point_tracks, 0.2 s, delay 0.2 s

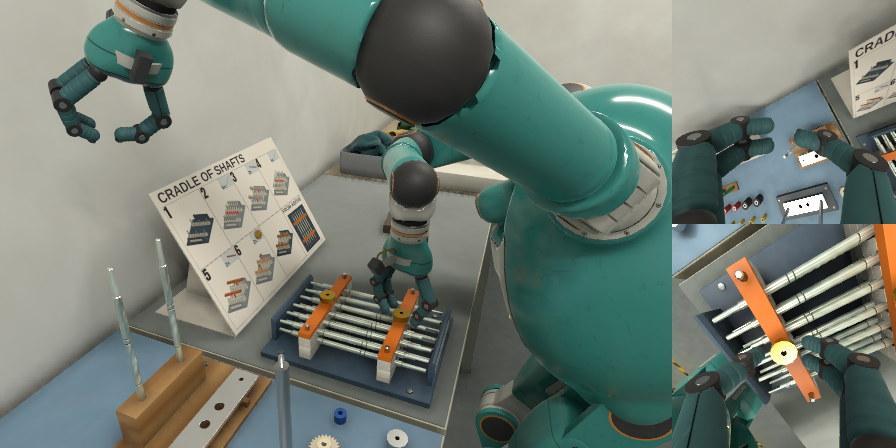R 114 150 770, -1 90 44, -68 -33 65, 40, tips 0 -30 145, 12 27 146, -12 27 146. L -283 -105 540, -51 72 46, 71 5 70, 19, tips 0 18 129, 12 -17 131, -12 -17 130. Base. Camera 554, 1 -90 -43
0: (406.7, 249.2, 0.716)
1: (414.6, 317.4, 0.750)
2: (387.6, 301.6, 0.789)
3: (0.000, -0.030, 0.145)
4: (0.012, 0.027, 0.146)
5: (-0.012, 0.027, 0.146)
10: (132.8, 47.9, 0.484)
11: (119.7, 140.0, 0.554)
12: (85.6, 134.0, 0.527)
13: (0.000, 0.018, 0.129)
14: (0.012, -0.017, 0.131)
15: (-0.012, -0.017, 0.130)
base: (0.000, 0.000, 0.000)

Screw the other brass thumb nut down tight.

0: (412.5, 226.5, 0.696)
1: (423.7, 299.5, 0.725)
2: (389.5, 280.9, 0.773)
3: (0.000, -0.039, 0.145)
4: (0.012, 0.038, 0.146)
5: (-0.012, 0.038, 0.146)
10: (132.8, 48.1, 0.485)
11: (119.7, 140.2, 0.554)
12: (85.6, 134.2, 0.527)
13: (0.000, 0.019, 0.129)
14: (0.012, -0.018, 0.131)
